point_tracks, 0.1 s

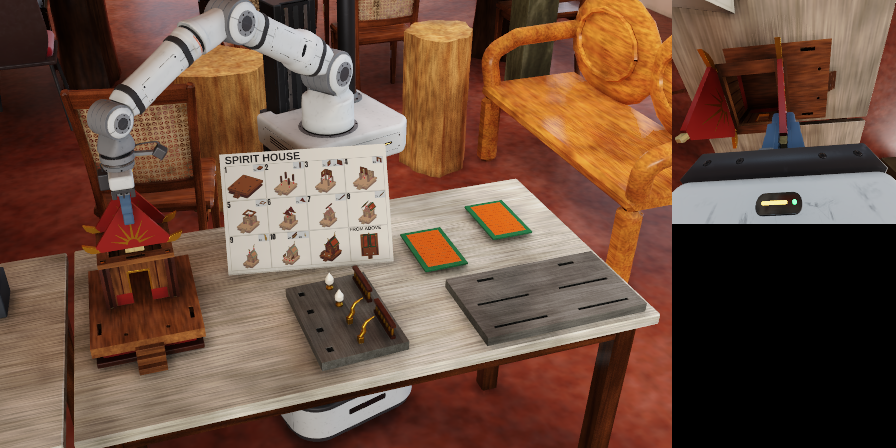R -441 -15 1619, 2 86 52, 29 49 -82, 8. Base. Camera 1105, -2 -85 -52
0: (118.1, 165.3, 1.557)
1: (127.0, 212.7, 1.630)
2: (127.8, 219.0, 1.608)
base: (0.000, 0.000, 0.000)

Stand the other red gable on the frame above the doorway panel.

0: (118.1, 166.2, 1.558)
1: (127.0, 214.4, 1.628)
2: (127.6, 218.9, 1.611)
